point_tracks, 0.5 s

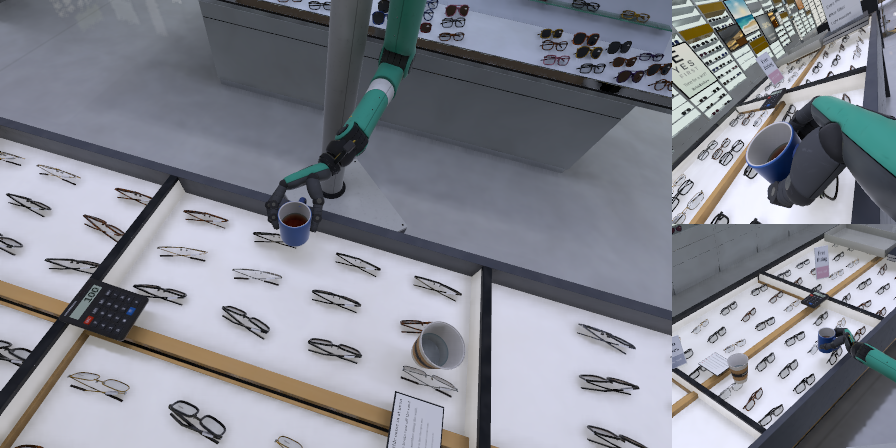R -103 -2 767, -9 99 -8, -99 -9 -4, 70, tips 20 13 153, 30 102 155, 6 104 155. Camera 726, 9 -53 -84
0: (298.7, 175.2, 0.776)
1: (312.1, 223.8, 0.769)
2: (276.0, 220.6, 0.765)
3: (0.020, 0.013, 0.153)
4: (0.030, 0.102, 0.155)
5: (0.006, 0.104, 0.155)

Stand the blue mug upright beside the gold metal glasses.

0: (298.6, 170.1, 0.760)
1: (309.2, 219.4, 0.752)
2: (278.5, 216.6, 0.749)
3: (0.024, 0.038, 0.150)
4: (0.030, 0.086, 0.153)
5: (0.006, 0.094, 0.153)
